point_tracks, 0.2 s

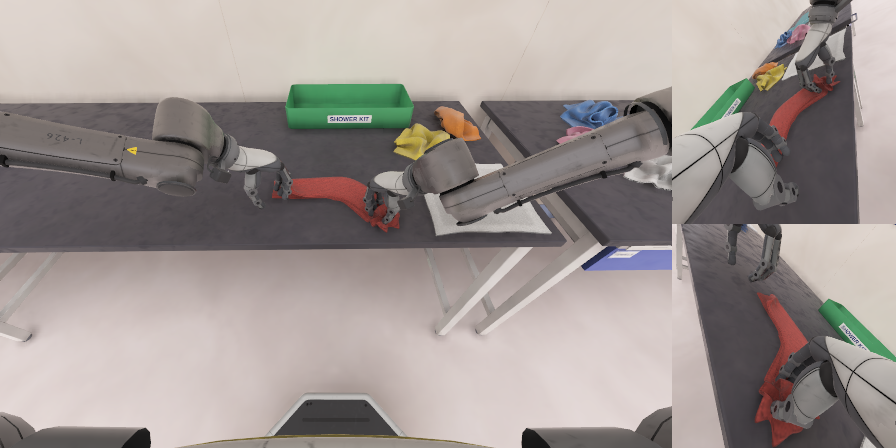R 109 -24 635, 0 65 76, -62 -60 51, 24, tips 15 30 134, 25 70 135, 7 70 135, -12 67 131. L -150 -60 594, 0 66 75, -74 51 -44, 40, tips 14 -23 134, 25 -79 135, 6 -79 135, -11 -79 132. Base. Head 0 49. Camera 481, 0 -66 -75
0: (385.8, 175.6, 0.544)
1: (384.5, 218.7, 0.624)
2: (372.2, 208.6, 0.646)
3: (0.015, 0.030, 0.134)
4: (0.025, 0.070, 0.135)
5: (0.007, 0.070, 0.135)
6: (-0.012, 0.067, 0.131)
10: (260.0, 153.3, 0.504)
11: (260.5, 203.4, 0.581)
12: (282.2, 191.7, 0.607)
13: (0.014, -0.023, 0.134)
14: (0.025, -0.079, 0.135)
15: (0.006, -0.079, 0.135)
16: (-0.011, -0.079, 0.132)
base: (0.000, 0.000, 0.000)
head: (0.001, 0.850)

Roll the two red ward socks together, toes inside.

0: (385.0, 176.2, 0.547)
1: (383.0, 218.2, 0.628)
2: (372.8, 209.9, 0.647)
3: (0.016, 0.034, 0.134)
4: (0.025, 0.065, 0.135)
5: (0.007, 0.065, 0.135)
6: (-0.012, 0.062, 0.131)
10: (260.1, 153.3, 0.504)
11: (260.6, 203.4, 0.581)
12: (282.3, 191.7, 0.608)
13: (0.014, -0.022, 0.134)
16: (-0.011, -0.080, 0.132)
